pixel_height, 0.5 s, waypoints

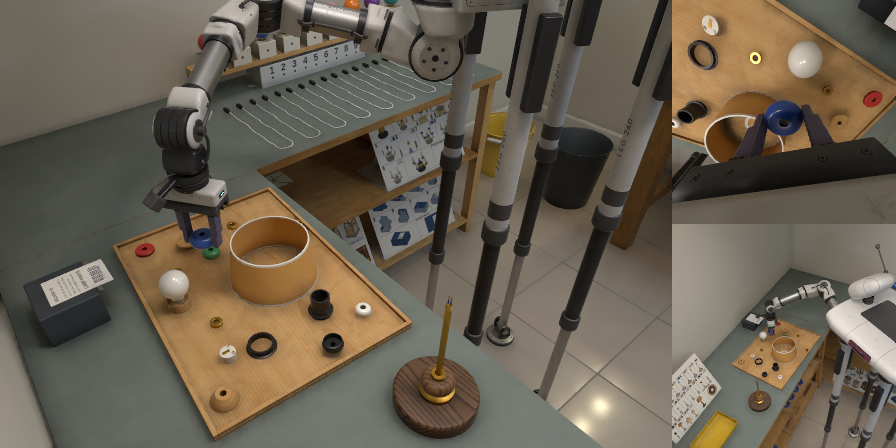R -264 613 756, -1 100 -1, -96 0 27, 49. Base. Camera 762, -2 61 79, 100 3 0

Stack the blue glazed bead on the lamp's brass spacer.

R287233218500491500494 B500500500
